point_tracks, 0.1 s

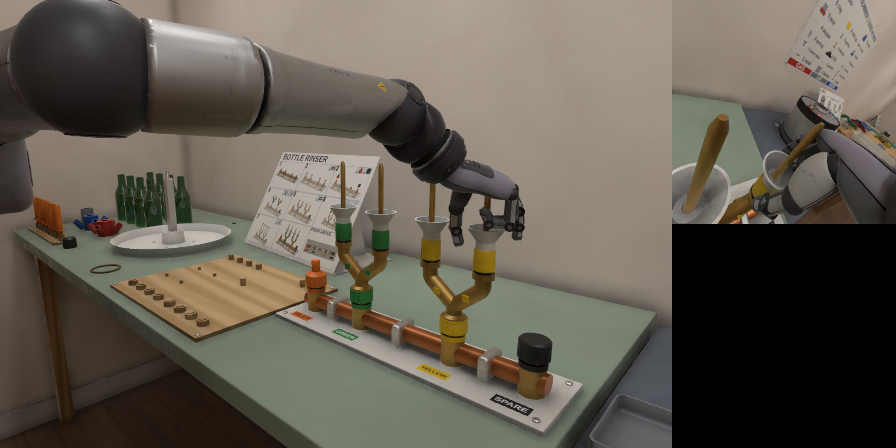R 191 14 566, 18 86 48, 98 -11 -18, 39, tips 12 4 105, 13 74 106, 6 36 62, -8 34 55. Base. Camera 318, -1 -98 -20
0: (484.4, 143.7, 0.509)
1: (462.7, 236.2, 0.571)
2: (511.3, 231.4, 0.561)
3: (0.012, 0.004, 0.105)
4: (0.013, 0.074, 0.106)
5: (0.006, 0.036, 0.062)
6: (-0.008, 0.034, 0.055)
base: (0.000, 0.000, 0.000)

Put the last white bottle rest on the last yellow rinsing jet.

0: (485.4, 137.2, 0.508)
1: (463.6, 230.7, 0.570)
2: (512.2, 225.7, 0.560)
5: (0.006, 0.037, 0.061)
